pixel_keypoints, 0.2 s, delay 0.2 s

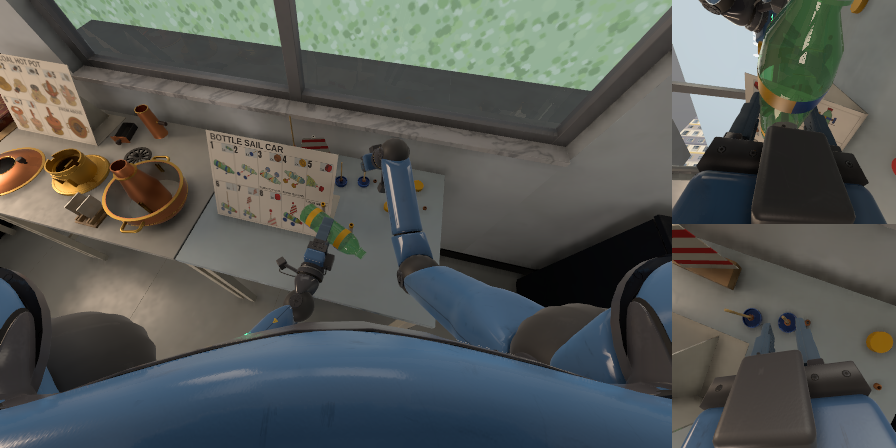R 116 -206 876, -16 -9 98, 96 -24 13, 33. L -24 13 712, 29 -81 50, -4 52 86, 61. Base. Camera 803, 0 -48 -88

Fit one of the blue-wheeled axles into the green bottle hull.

R539404546522415540536410540 L477562500490514496491495506
